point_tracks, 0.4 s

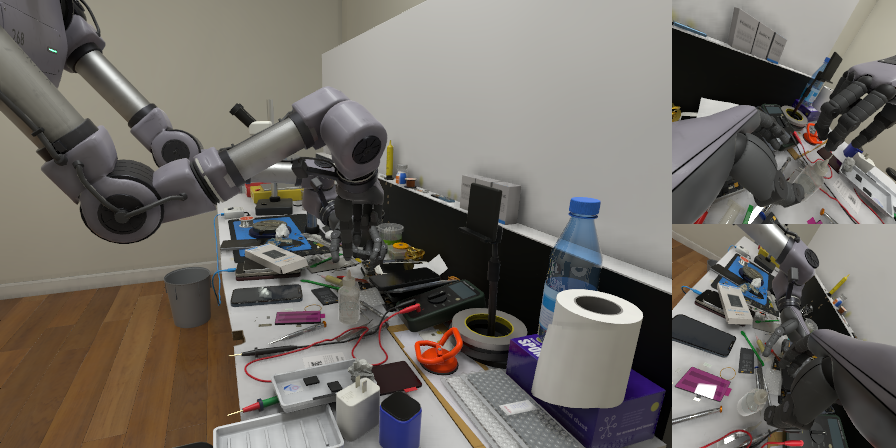R 24 37 697, 0 96 28, 13 -27 95, 56, tips 15 11 124, 24 82 125, 5 82 125, -11 40 66, -27 37 60. L 38 67 787, -12 72 -69, -99 -3 14, 60, tips 15 -9 124, 24 -84 125, 5 -84 125, -11 -40 66, -27 -38 59. Base. Camera 378, -1 -96 -28
0: (349.2, 176.9, 0.664)
1: (346.6, 251.5, 0.661)
2: (350.6, 237.5, 0.734)
3: (0.015, 0.011, 0.124)
4: (0.024, 0.082, 0.125)
5: (0.005, 0.082, 0.125)
6: (-0.011, 0.040, 0.066)
7: (-0.027, 0.037, 0.060)
10: (358.5, 214.5, 0.869)
11: (334.2, 255.8, 0.792)
12: (373.9, 257.6, 0.781)
13: (0.015, -0.009, 0.124)
14: (0.024, -0.084, 0.125)
15: (0.005, -0.084, 0.125)
16: (-0.011, -0.040, 0.066)
17: (-0.027, -0.038, 0.059)
base: (0.000, 0.000, 0.000)

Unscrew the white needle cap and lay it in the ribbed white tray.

0: (349.2, 177.0, 0.665)
1: (346.6, 251.6, 0.661)
2: (350.7, 237.6, 0.734)
6: (-0.011, 0.040, 0.065)
7: (-0.027, 0.037, 0.059)
10: (357.2, 221.7, 0.851)
11: (333.0, 264.7, 0.774)
12: (372.0, 266.6, 0.764)
13: (0.015, -0.012, 0.124)
14: (0.024, -0.082, 0.125)
15: (0.005, -0.082, 0.125)
